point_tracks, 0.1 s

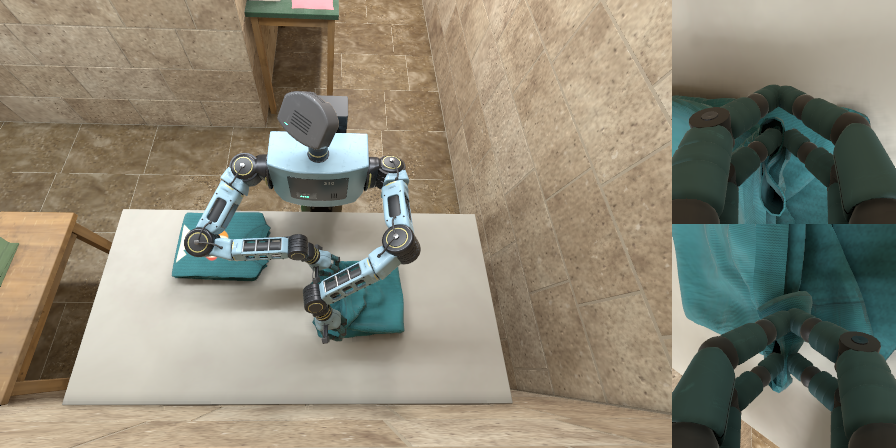R -5 172 1164, 54 43 72, -84 28 46, 0, tips 18 0 130, 19 8 133, -19 8 130, -19 -6 131. L 5 378 1068, 32 70 64, -95 22 22, 0, tips 19 1 130, 19 -7 133, -19 -9 132, -19 6 131. Base. Camera 1226, 3 -40 -91
0: (315.0, 257.3, 1.078)
1: (335.9, 267.9, 1.160)
2: (331.4, 269.0, 1.169)
3: (0.018, 0.000, 0.130)
4: (0.019, 0.008, 0.133)
5: (-0.019, 0.008, 0.130)
6: (-0.019, -0.006, 0.131)
10: (324.6, 314.6, 0.991)
11: (333.6, 332.7, 1.070)
12: (339.1, 331.9, 1.066)
13: (0.019, 0.001, 0.130)
14: (0.019, -0.007, 0.133)
15: (-0.019, -0.009, 0.132)
16: (-0.019, 0.006, 0.131)
base: (0.000, 0.000, 0.000)

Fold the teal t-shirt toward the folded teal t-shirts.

0: (311.1, 260.1, 1.091)
1: (332.1, 269.5, 1.174)
2: (327.7, 270.5, 1.184)
3: (0.018, 0.036, 0.095)
4: (0.019, -0.043, 0.071)
5: (-0.019, -0.039, 0.077)
6: (-0.019, 0.041, 0.074)
10: (318.2, 318.8, 1.001)
11: (329.7, 333.5, 1.086)
12: (335.0, 332.7, 1.080)
13: (0.019, -0.037, 0.096)
14: (0.019, 0.043, 0.072)
15: (-0.019, 0.041, 0.074)
16: (-0.019, -0.042, 0.074)
